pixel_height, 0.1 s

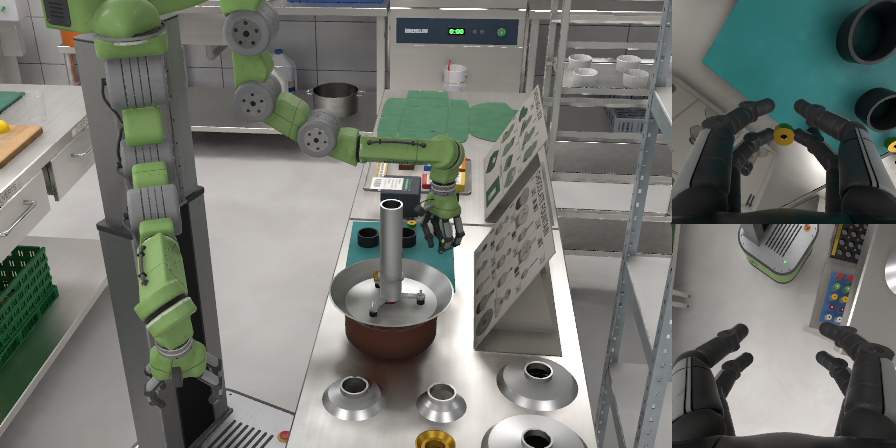R -290 972 1154, -3 94 34, 99 -1 10, 75, tips 18 -45 147, 18 45 147, -18 45 146, -18 -45 147. L 242 1079 1835, 0 100 0, -59 0 81, 19, tips 18 18 146, 18 -18 147, -18 -17 145, -18 18 145. Base. Camera 1149, -1 48 87, 100 3 0

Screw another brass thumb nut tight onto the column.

R186391177500500500501t500500500i500500500m500500500r500500500 L444240104500496500499t500500500i500500500m500517493r500483493 B500500500
